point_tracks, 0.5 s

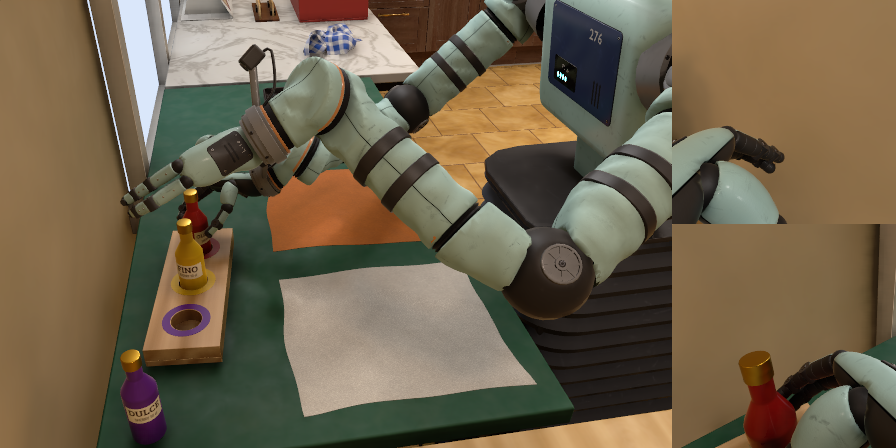R -219 -2 953, -53 82 -19, -76 -36 54, 51, tips 12 7 105, 18 71 105, 3 71 105. L -193 -47 673, -75 26 61, 43 -50 75, 81, tips 13 10 103, 18 -89 104, 3 -90 105. Base. Camera 604, 0 -83 -55
0: (239.2, 160.5, 0.976)
1: (211.0, 230.0, 0.934)
2: (182.3, 213.7, 0.972)
3: (0.012, 0.007, 0.105)
4: (0.018, 0.071, 0.105)
5: (0.003, 0.071, 0.105)
10: (230.9, 144.0, 0.600)
11: (189.1, 161.5, 0.710)
12: (130.6, 202.6, 0.635)
13: (0.013, 0.010, 0.103)
14: (0.018, -0.089, 0.104)
15: (0.003, -0.090, 0.105)
base: (0.000, 0.000, 0.000)

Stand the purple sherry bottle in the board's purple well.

0: (239.3, 160.6, 0.976)
1: (211.1, 230.1, 0.933)
2: (182.3, 213.7, 0.972)
3: (0.013, 0.007, 0.105)
4: (0.018, 0.072, 0.105)
10: (262.3, 255.3, 0.555)
11: (186.3, 273.3, 0.644)
12: (151.7, 340.1, 0.561)
15: (0.003, -0.089, 0.105)
